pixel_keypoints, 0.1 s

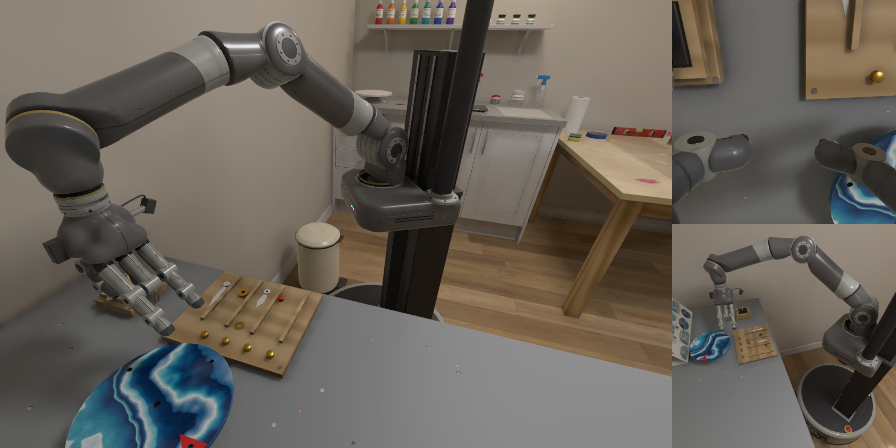R -356 129 533, 1 87 49, 92 18 -34, 46, tips 0 -36 158, 30 125 157, 0 33 160, -30 125 157. Base. Camera 486, 1 -86 -50

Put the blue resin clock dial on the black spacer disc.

R270554398280643401319650422t500500500i500500500m500500500r500500500
